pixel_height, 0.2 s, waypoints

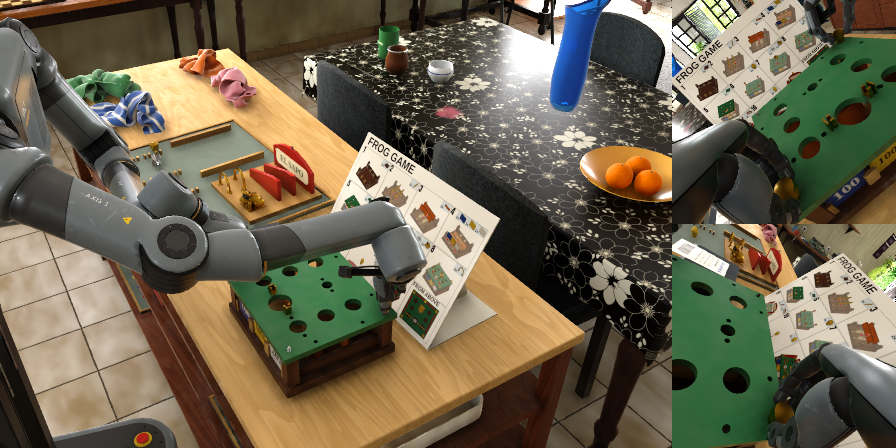R 87 851 944, 0 100 0, 6 0 100, 17, tips 17 31 123, 25 64 124, 6 65 124, -13 40 64. L -211 852 1055, 1 100 0, -90 1 -43, 17, tips 17 -31 122, 25 -65 124, 6 -63 124, -13 -40 63. Base. Camera 983, 0 58 82, 100 1 0

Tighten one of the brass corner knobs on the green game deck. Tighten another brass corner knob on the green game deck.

R384301132498563501485t503524491i499486496m500488496r500500496 L233265132500571501486t503479493i499513496m500510496r500500496 B500500500
